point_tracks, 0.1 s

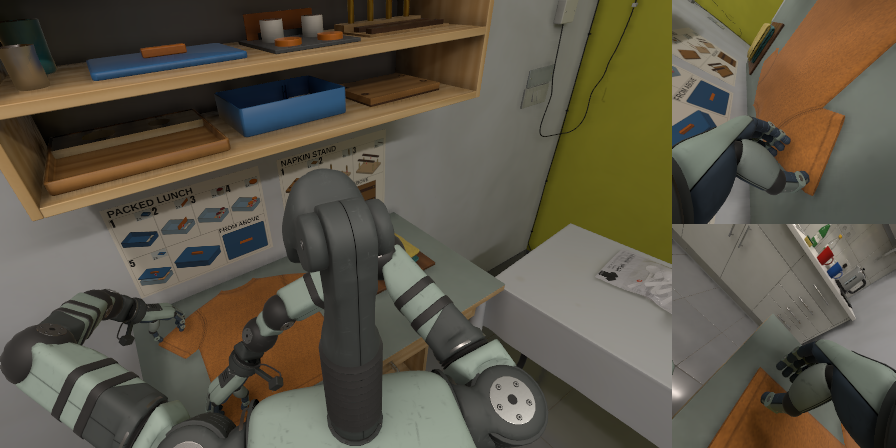R -222 402 786, 6 84 55, -89 29 -34, 34, tips 13 16 104, 18 62 105, 3 62 105, -10 63 102. L -447 293 986, 2 81 58, -74 41 -54, 42, tips 13 -12 104, 18 -66 105, 4 -67 105, -10 -67 102. Base. Camera 800, -6 -83 -55
0: (218.6, 376.1, 0.720)
1: (244.0, 404.2, 0.795)
2: (219.3, 415.8, 0.777)
3: (0.013, 0.016, 0.104)
4: (0.018, 0.062, 0.105)
5: (0.003, 0.062, 0.105)
6: (-0.010, 0.063, 0.102)
10: (156.1, 301.2, 0.916)
11: (158.1, 338.3, 0.969)
12: (180.6, 325.3, 1.003)
13: (0.013, -0.012, 0.104)
14: (0.018, -0.066, 0.105)
15: (0.004, -0.067, 0.105)
16: (-0.010, -0.067, 0.102)
base: (0.000, 0.000, 0.000)

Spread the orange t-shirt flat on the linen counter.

0: (217.9, 379.8, 0.725)
1: (243.0, 407.1, 0.800)
2: (218.7, 419.0, 0.781)
3: (0.013, 0.017, 0.105)
4: (0.018, 0.063, 0.106)
10: (155.6, 302.9, 0.919)
11: (157.5, 339.8, 0.972)
12: (180.2, 326.8, 1.006)
